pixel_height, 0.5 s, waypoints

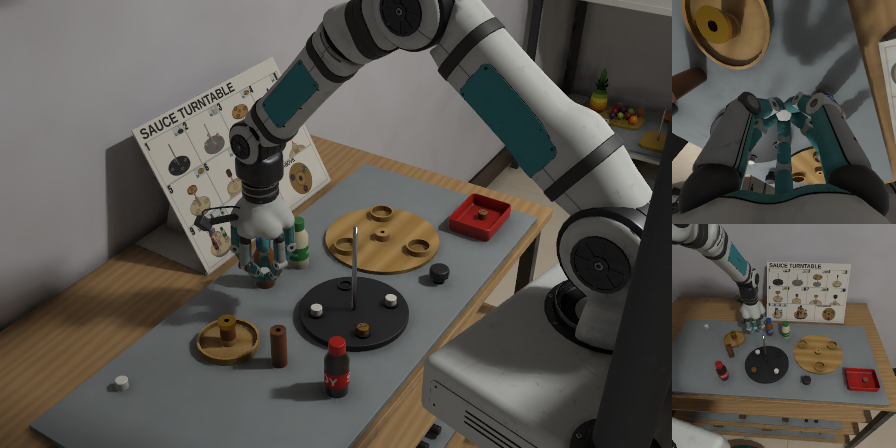R -120 835 1132, 0 100 0, 53 0 85, 14, tips 0 -15 146, 15 -5 146, 9 12 147, -9 12 147, -14 -5 147. Base. Camera 931, 0 55 84, 100 0 0

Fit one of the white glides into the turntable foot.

R324264076500509500486t500511494i486505492m490486490r510487491l516506490 B500500500
